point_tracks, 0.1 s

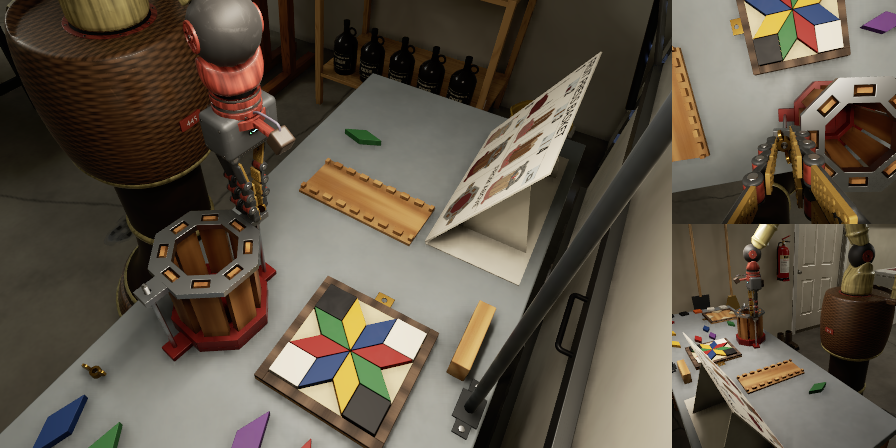R -128 -35 717, -2 65 76, -64 57 -51, 15. Base. Camera 719, 3 -66 -75
0: (242.4, 139.4, 0.626)
1: (260.9, 194.3, 0.726)
2: (244.4, 206.7, 0.708)
base: (0.000, 0.000, 0.000)

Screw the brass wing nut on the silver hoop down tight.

0: (242.0, 139.4, 0.626)
1: (269.1, 189.3, 0.733)
2: (234.8, 212.0, 0.701)
